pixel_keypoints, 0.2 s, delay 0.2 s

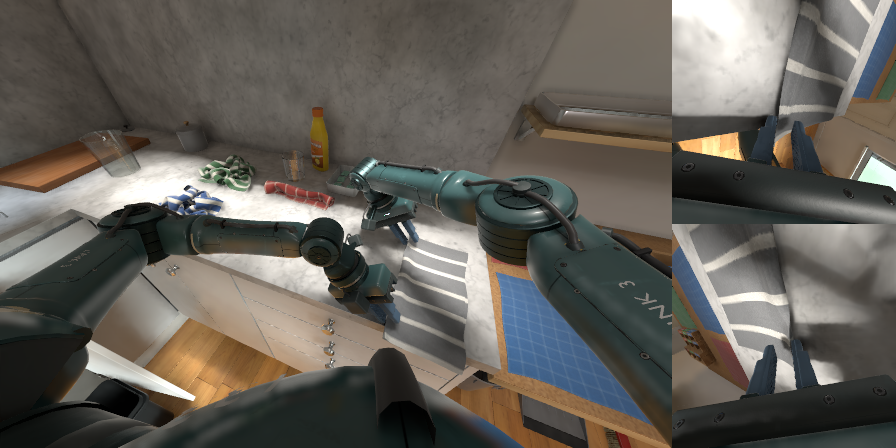R 191 37 585, 59 71 39, -73 25 64, 20. L 100 177 434, 58 72 39, 73 -25 -63, 20. Base. Head 12 42. Camera 1359, 0 -74 -67

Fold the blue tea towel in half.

R548467498578515497564520497 L516575496 B500500500 E501500
